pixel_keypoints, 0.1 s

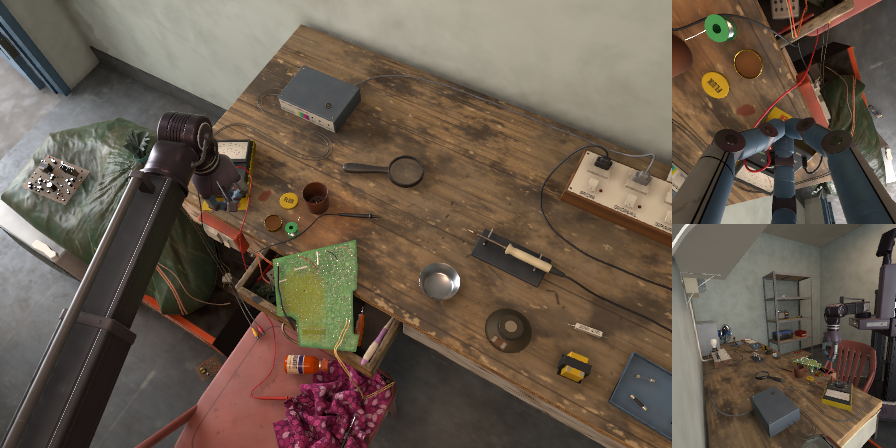R -221 -53 1122, 13 40 91, -99 7 11, 0, tips 0 -7 147, 6 4 148, -7 4 148. Camera 1059, -10 -46 -88

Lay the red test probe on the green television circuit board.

R375419500t500505497i493496496m507496496
